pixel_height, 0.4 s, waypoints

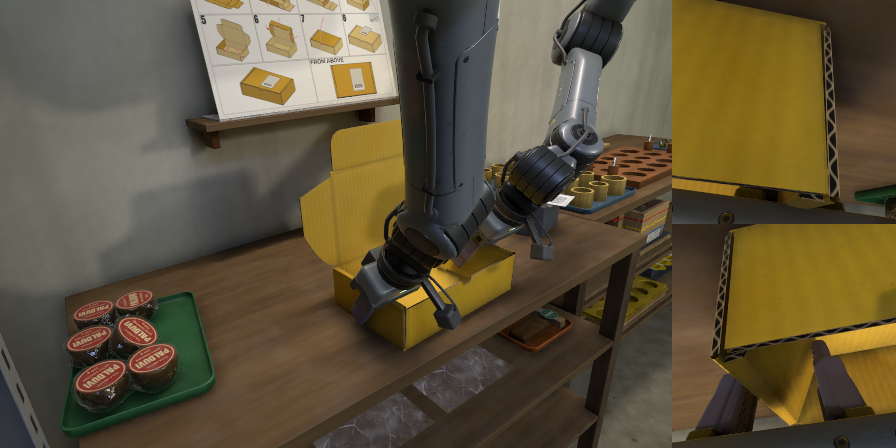R 221 349 700, -34 82 47, -82 -1 -58, 46. L 22 366 558, -36 81 47, -81 -2 -58, 14. Base. Camera 390, -2 36 93, 100 7 0

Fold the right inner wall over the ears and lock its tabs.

R471254035507503499499 L366315012503500503497 B500500500
